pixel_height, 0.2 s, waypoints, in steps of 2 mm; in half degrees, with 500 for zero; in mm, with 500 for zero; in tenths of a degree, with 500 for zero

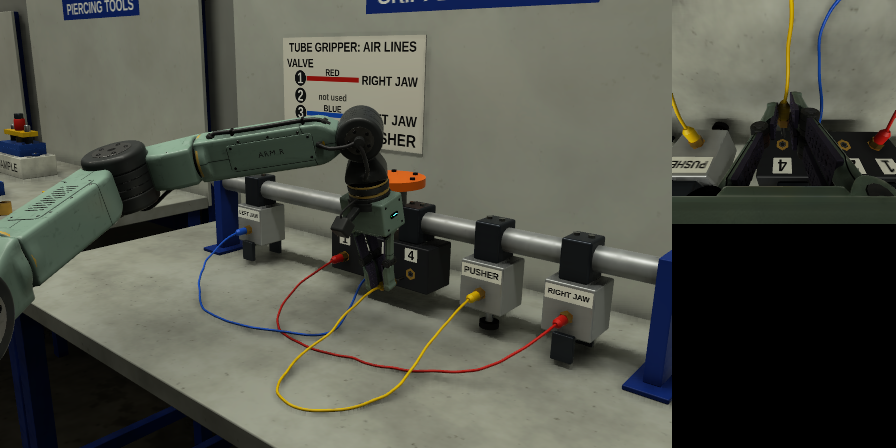R 75 354 993, 16 97 18, -75 0 67, 13. Base. Camera 1263, 0 26 97, 100 0 0

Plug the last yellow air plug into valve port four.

R387274455500500500487 B500500500
